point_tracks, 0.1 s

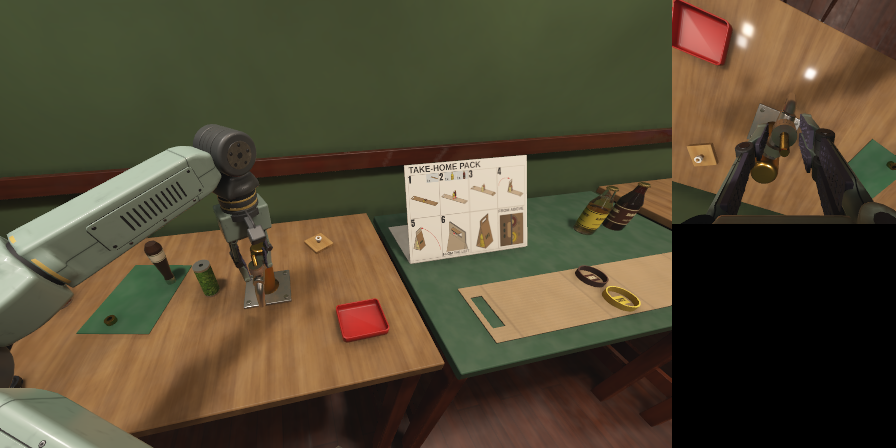R -169 84 542, 0 80 60, -83 33 -45, 39. Base. Camera 1362, 0 -80 -60
0: (242.3, 216.2, 0.471)
1: (268.0, 257.4, 0.555)
2: (240.8, 268.7, 0.529)
base: (0.000, 0.000, 0.000)

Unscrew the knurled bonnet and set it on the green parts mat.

0: (242.3, 216.0, 0.471)
1: (268.9, 261.4, 0.546)
2: (240.2, 264.0, 0.540)
